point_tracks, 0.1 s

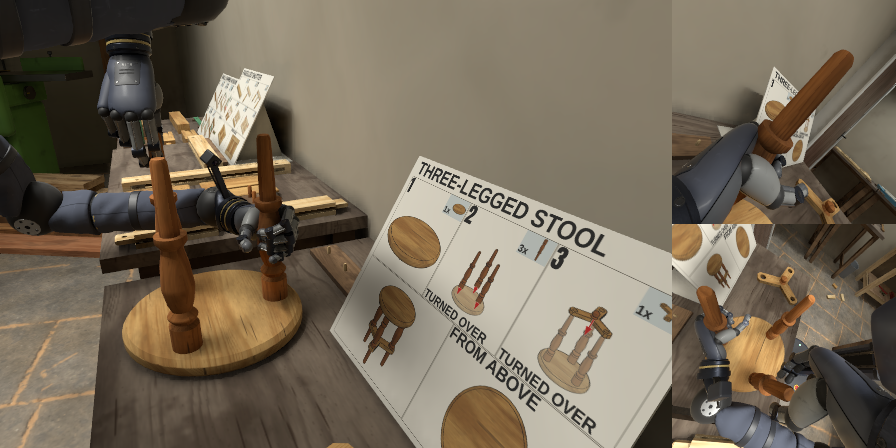R -277 -115 739, -2 72 69, 12 69 -71, 35, tips 15 21 124, 24 72 125, 6 72 125, -10 41 66, -22 39 59. L -91 31 702, 13 49 -86, -98 19 -4, 5, tips 24 -10 124, 18 -30 83, 6 -31 76, -8 -25 78, -20 -38 104. Base. Camera 437, -2 -93 -37
0: (134.1, 75.5, 0.656)
1: (157.4, 138.2, 0.759)
2: (152.0, 159.1, 0.719)
3: (0.015, 0.021, 0.124)
4: (0.024, 0.072, 0.125)
5: (0.006, 0.072, 0.125)
6: (-0.010, 0.041, 0.066)
7: (-0.022, 0.039, 0.059)
10: (271.7, 206.5, 0.806)
11: (264.2, 245.7, 0.701)
12: (281.4, 242.3, 0.702)
13: (0.024, -0.010, 0.124)
14: (0.018, -0.030, 0.083)
15: (0.006, -0.031, 0.076)
16: (-0.008, -0.025, 0.078)
17: (-0.020, -0.038, 0.104)
base: (0.000, 0.000, 0.000)

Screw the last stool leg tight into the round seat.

0: (135.4, 75.9, 0.657)
1: (158.4, 138.5, 0.760)
2: (153.1, 159.3, 0.720)
3: (0.015, 0.023, 0.124)
4: (0.024, 0.071, 0.125)
5: (0.006, 0.070, 0.125)
6: (-0.010, 0.041, 0.065)
7: (-0.021, 0.039, 0.059)
10: (272.6, 209.0, 0.808)
11: (265.1, 247.9, 0.703)
12: (281.8, 244.8, 0.704)
13: (0.023, -0.011, 0.124)
15: (0.006, -0.032, 0.071)
16: (-0.009, -0.025, 0.072)
17: (-0.018, -0.037, 0.103)
